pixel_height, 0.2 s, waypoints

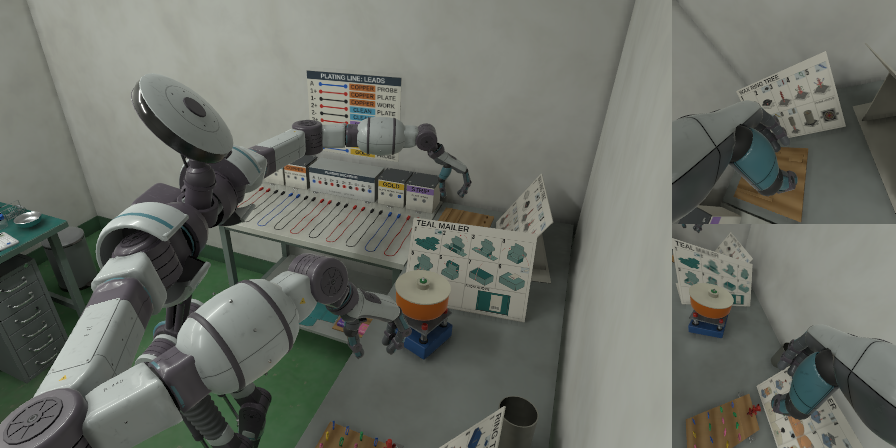R 55 722 727, 0 100 0, 95 0 30, 44, tips 21 26 153, 34 90 155, 9 91 155. L 430 852 1675, -1 100 -6, -100 -2 -9, 46, tips 22 -24 153, 34 -91 154, 9 -91 155. Base. Camera 1127, -2 51 86, 100 3 0

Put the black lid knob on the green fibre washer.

R373345405500500500501t500500500i500500500m500500500 L453193244503492500501t500500500i500500500m500500500 B500500500
